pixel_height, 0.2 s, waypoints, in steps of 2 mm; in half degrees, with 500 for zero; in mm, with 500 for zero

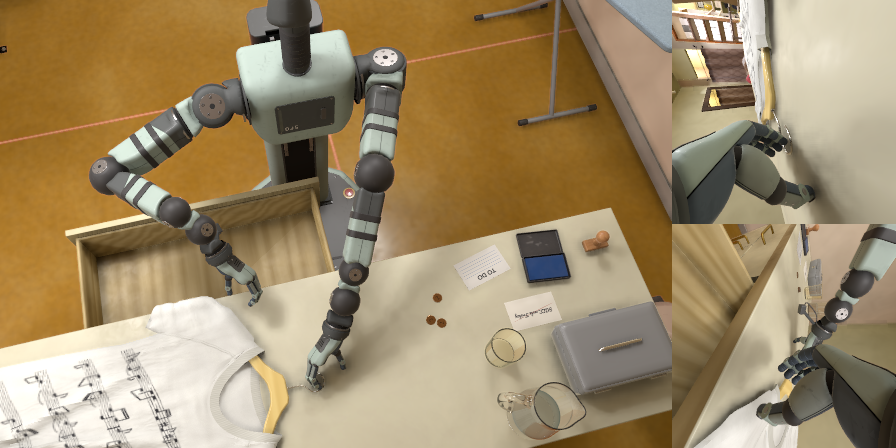R -213 1486 444, -9 84 -53, 97 -5 -25, 47, tips 12 9 105, 18 69 106, 3 69 105, -11 70 102. L 0 1540 264, 30 76 -57, 86 3 50, 61, tips 13 -3 104, 17 -76 105, 4 -76 105, -10 -76 102. Camera 2513, 1 92 39, 100 -1 0

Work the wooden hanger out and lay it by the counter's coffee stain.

R241294513500500500501t500501500i500500500m500500500r500500500 L330372484501500500499t499500500i501500500m500500500r500500500
